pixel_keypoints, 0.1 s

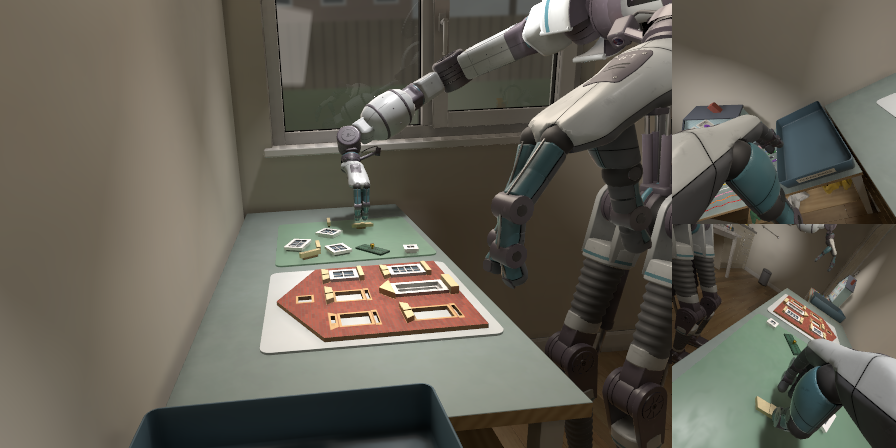R 82 -35 1478, 5 97 25, 6 25 -97, 25, tips 22 35 153, 30 80 154, 6 81 154. L 206 19 394, 4 96 26, 95 -12 28, 119, tips 21 13 152, 30 -130 154, 6 -130 154. Base. Camera 418, -5 -96 -26

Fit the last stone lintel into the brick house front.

R522430506523482503524486509t500500500i500501500m500500500 L748318499795516499667548499 B500500500
